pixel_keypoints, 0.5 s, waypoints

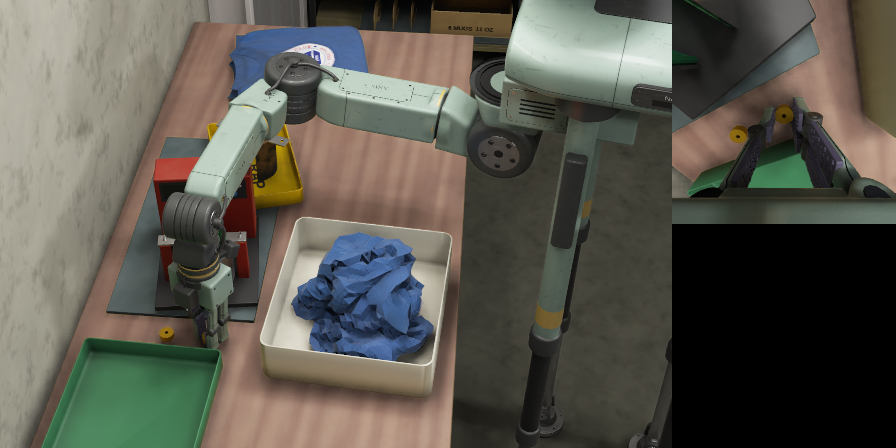R -202 172 1776, 2 73 68, 83 37 -41, 21. Base. Camera 1354, -2 -73 -68

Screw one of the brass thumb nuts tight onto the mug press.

R395452493393533492410544494
